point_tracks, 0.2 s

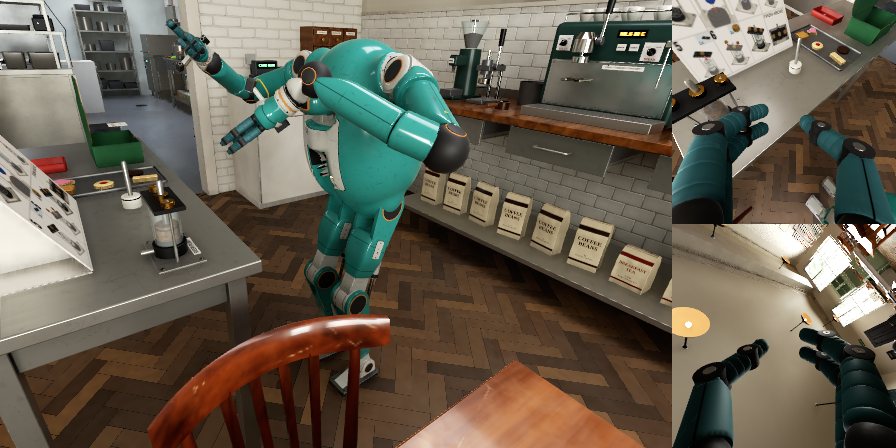R -419 -509 1014, -4 7 -100, 68 73 2, 33, tips 0 -26 146, 12 25 147, -12 25 147. L -232 -187 871, -81 47 36, 14 -44 89, 34, tips 0 26 146, 12 -25 147, -12 -25 147. Base. Camera 1268, 3 -90 -43
0: (195.4, 48.5, 1.134)
1: (170.0, 23.6, 1.014)
2: (183.8, 38.6, 1.015)
3: (0.000, -0.026, 0.146)
4: (0.012, 0.025, 0.147)
5: (-0.012, 0.025, 0.147)
10: (272.5, 110.8, 0.828)
11: (237.5, 138.2, 0.895)
12: (228.5, 144.1, 0.847)
13: (0.000, 0.026, 0.146)
14: (0.012, -0.025, 0.147)
15: (-0.012, -0.025, 0.147)
base: (0.000, 0.000, 0.000)

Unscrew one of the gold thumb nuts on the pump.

0: (199.0, 51.6, 1.126)
1: (180.9, 30.3, 1.003)
2: (191.4, 50.1, 1.014)
10: (272.6, 110.8, 0.828)
11: (237.5, 138.2, 0.895)
12: (228.5, 144.0, 0.847)
